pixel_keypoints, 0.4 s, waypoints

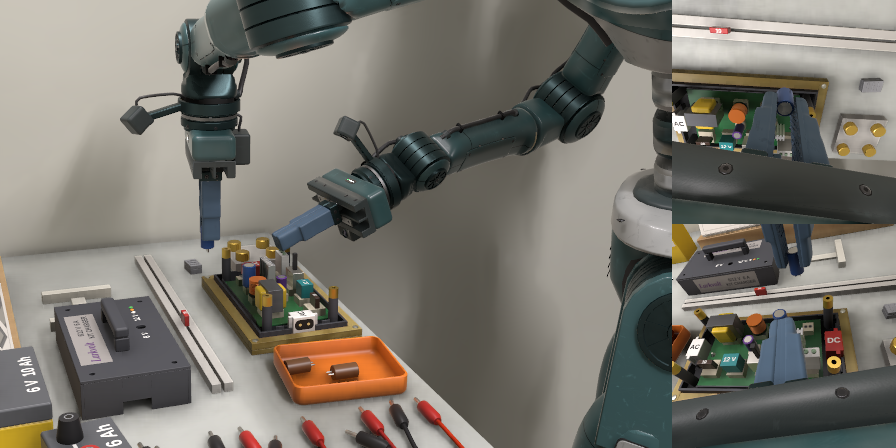R -61 17 1184, -81 46 -36, -52 -28 81, 0. L -147 3 1150, -3 95 31, -22 -31 93, 14. Base. Camera 451, 3 -95 -30

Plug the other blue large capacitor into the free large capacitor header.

R527452500453524498443515502 L406368525405509521408520528
